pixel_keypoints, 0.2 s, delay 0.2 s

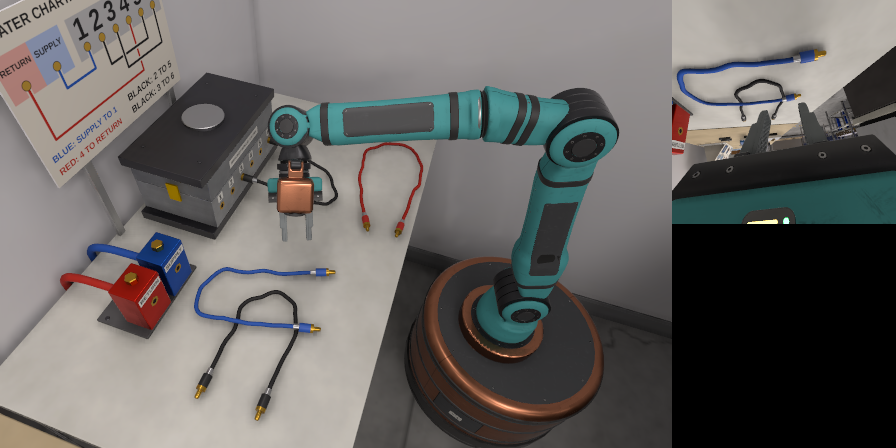R -84 23 896, 3 99 15, 99 -5 13, 40. Camera 821, 6 -65 -76

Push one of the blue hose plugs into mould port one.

R444493405454585420478561444
